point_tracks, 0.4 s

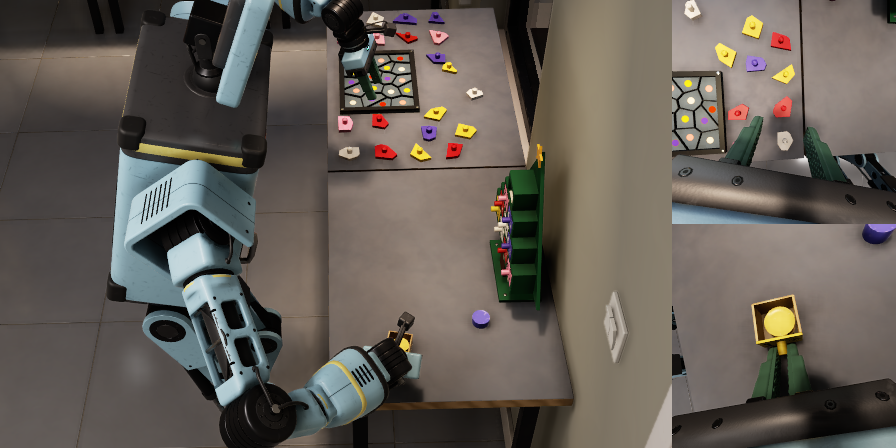R 119 277 1936, 13 14 98, 98 13 -15, 10. L 87 -318 2234, 35 69 63, -24 72 -65, 51. Base. Camera 1639, -3 -67 -74
0: (389.6, 361.5, 1.818)
1: (386.9, 360.1, 1.938)
2: (401.7, 362.4, 1.934)
10: (355.1, 43.7, 2.159)
11: (369.5, 95.2, 2.211)
12: (376.0, 76.1, 2.257)
base: (0.000, 0.000, 0.000)

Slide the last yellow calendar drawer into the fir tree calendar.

0: (391.4, 339.4, 1.779)
1: (390.3, 339.5, 1.899)
2: (403.8, 341.9, 1.894)
